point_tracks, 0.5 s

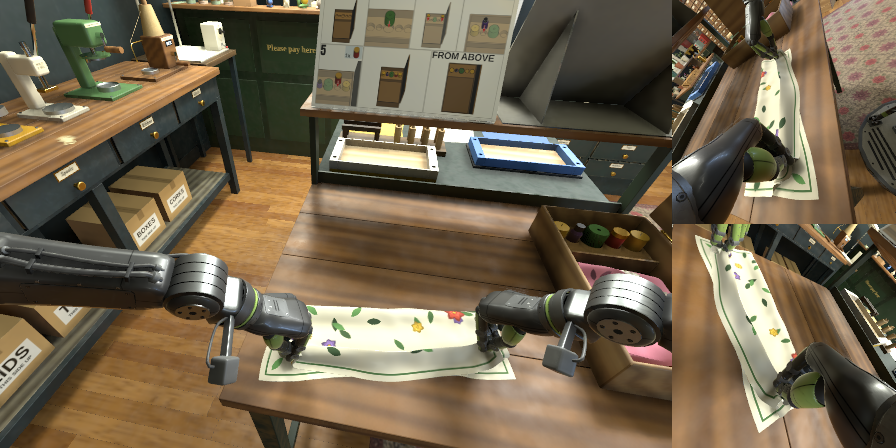R 265 211 541, 2 79 61, -62 -47 63, 0, tips 14 46 123, 22 50 125, 2 49 126, -13 47 122, -27 49 109. L -80 218 524, -8 77 64, -94 16 -30, 0, tips 13 -55 120, 21 -47 124, 1 -56 128, -13 -47 122, -28 -49 109. Base. Head 0 40. Camera 537, 2 -76 -64
0: (508.9, 299.9, 0.468)
1: (492.1, 348.1, 0.535)
2: (481.5, 339.9, 0.547)
3: (0.014, 0.046, 0.123)
4: (0.022, 0.050, 0.125)
5: (0.002, 0.049, 0.126)
6: (-0.013, 0.047, 0.122)
7: (-0.027, 0.049, 0.109)
10: (285.7, 310.4, 0.447)
11: (281.6, 353.8, 0.521)
12: (293.2, 350.4, 0.527)
13: (0.013, -0.055, 0.120)
14: (0.021, -0.047, 0.124)
15: (0.001, -0.056, 0.128)
16: (-0.013, -0.047, 0.122)
17: (-0.028, -0.049, 0.109)
base: (0.000, 0.000, 0.000)
head: (-0.001, 0.699)

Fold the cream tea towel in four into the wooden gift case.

0: (509.1, 300.9, 0.469)
1: (491.6, 348.3, 0.537)
2: (481.1, 340.1, 0.550)
3: (0.019, 0.071, 0.110)
4: (0.019, 0.034, 0.117)
5: (0.005, 0.038, 0.121)
10: (285.2, 311.3, 0.448)
11: (281.8, 354.0, 0.523)
12: (293.5, 350.5, 0.529)
13: (0.019, -0.073, 0.110)
14: (0.020, -0.036, 0.118)
15: (0.005, -0.041, 0.121)
16: (-0.013, -0.048, 0.122)
